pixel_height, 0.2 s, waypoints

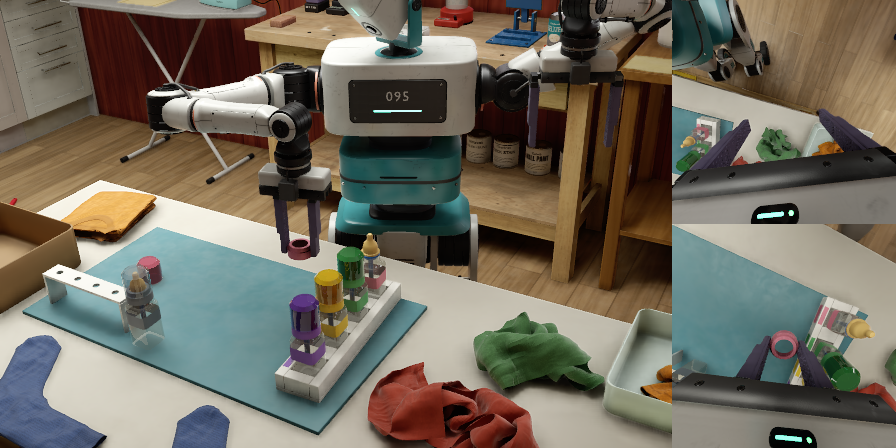R -107 760 1309, 0 100 0, 95 0 -30, 50. L 416 586 1372, 0 100 0, 99 0 -12, 128. Base. Camera 916, -2 48 88, 100 5 0

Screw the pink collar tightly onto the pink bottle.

R322231183501485499496 L569138331 B500500500
